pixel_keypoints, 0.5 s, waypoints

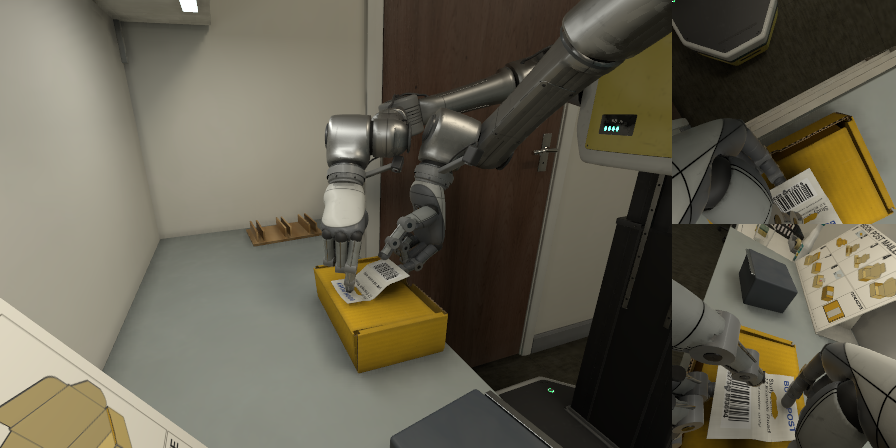R 27 82 569, 4 91 40, -17 40 -90, 33, tips 13 17 134, 16 84 135, 6 48 80, -11 43 71. L 91 60 555, -76 60 -25, -45 -76 -46, 10, tips 16 -33 134, 16 -72 135, 7 -48 75, -11 -43 69. Base. Camera 343, -2 -95 -32

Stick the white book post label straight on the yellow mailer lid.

R514478503517563509513591503t500500500i500509500m500500500r500500500 L604488501551545503557561498t501496500i500505500m500500503r500500502
